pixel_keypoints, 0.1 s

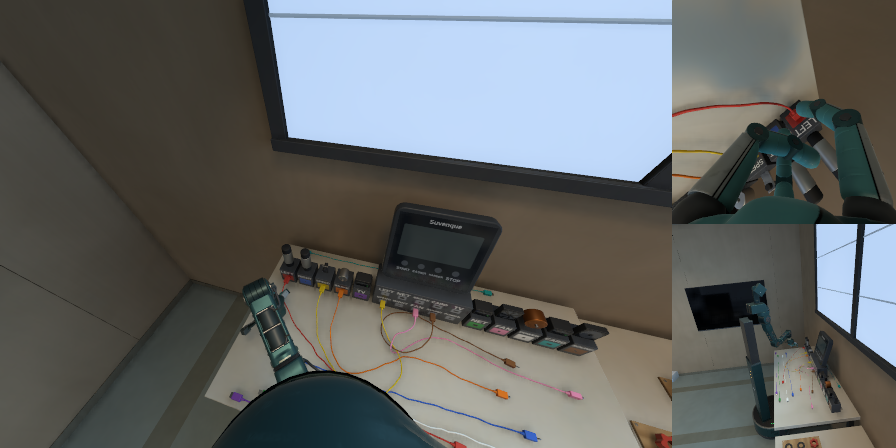R -217 275 805, -12 11 99, -18 -98 9, 38, tips 0 30 106, 22 13 153, -23 13 153. Base. Head -8 45. Camera 848, 0 -70 -71

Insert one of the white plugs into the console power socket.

R437638471442637473437609472t500500500i500500500m500500500 B500500500
